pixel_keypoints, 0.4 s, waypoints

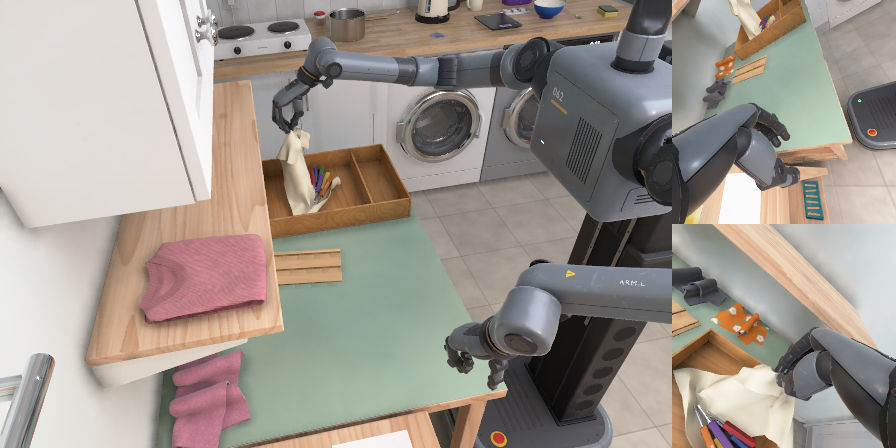R -130 -274 1330, 1 77 64, -98 12 -13, 0, tips 17 45 121, 24 57 124, 6 57 124, -13 53 121. L 249 258 822, 17 85 49, 56 33 -76, 43, tips 17 -17 124, 26 -77 125, 6 -76 125, -13 -40 67. Base. Camera 1699, -5 -77 -64

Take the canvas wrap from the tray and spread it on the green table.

R450294500t503516493i499487495m500496498r500500500 L639641500654733502628704497t500500500i500500500m500500500r500500500 B500500500
